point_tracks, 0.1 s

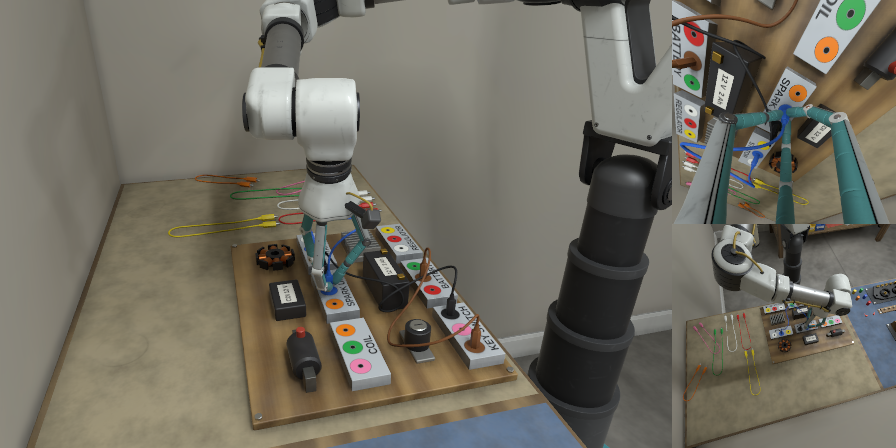R -10 88 802, 0 77 63, -98 14 -17, 6, tips 0 -7 198, 10 4 198, -5 8 199. Base. Camera 474, 0 -90 -44
0: (328.3, 219.4, 0.726)
1: (336.6, 277.0, 0.804)
2: (320.8, 279.5, 0.800)
3: (0.000, -0.007, 0.198)
4: (0.010, 0.004, 0.198)
5: (-0.005, 0.008, 0.199)
base: (0.000, 0.000, 0.000)

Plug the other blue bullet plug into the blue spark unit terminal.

0: (327.9, 219.6, 0.728)
1: (339.9, 276.3, 0.808)
2: (317.0, 280.0, 0.801)
3: (0.000, 0.010, 0.192)
4: (-0.014, -0.008, 0.188)
5: (0.016, -0.009, 0.188)
